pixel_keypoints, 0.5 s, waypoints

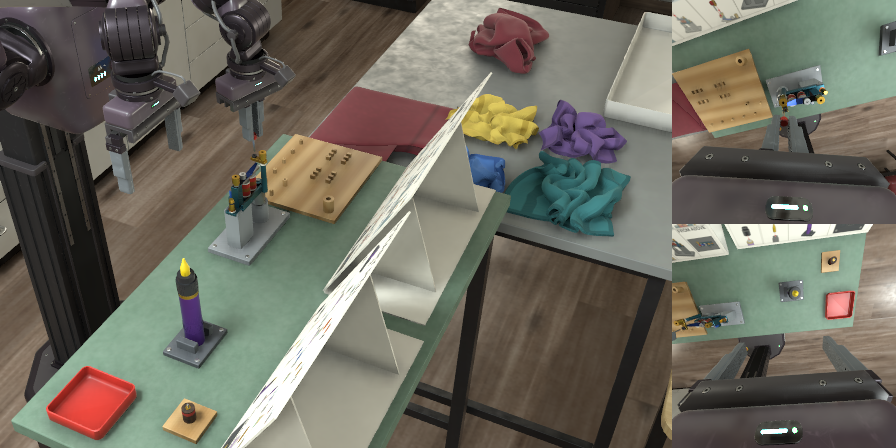R -271 -90 1243, -1 77 63, -44 57 -69, 110. L -149 -166 1514, 0 77 64, -71 45 -54, 11. Base. Camera 1047, 0 -77 -63

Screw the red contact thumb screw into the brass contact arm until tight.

R304301500341374500289443500 L411275500411367501421359499 B500500500
